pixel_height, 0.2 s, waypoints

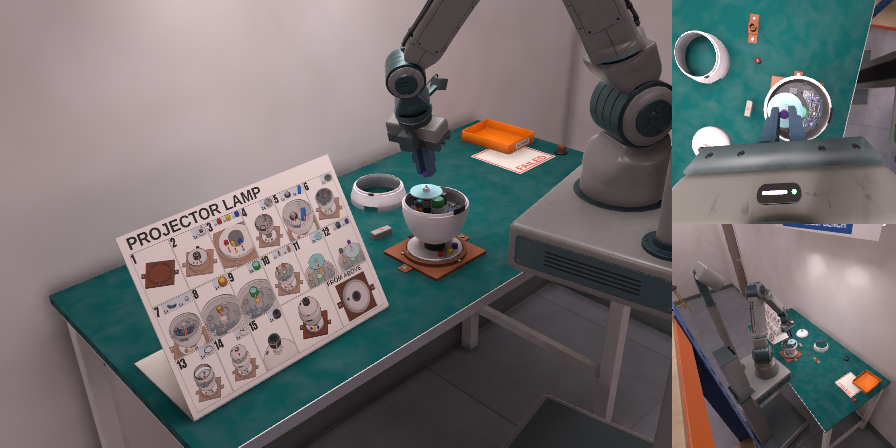R 146 603 1312, 20 95 26, 80 -1 -60, 12. Base. Camera 790, -2 48 88, 100 5 0

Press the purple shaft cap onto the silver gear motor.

R426169183500500500488 B500500500
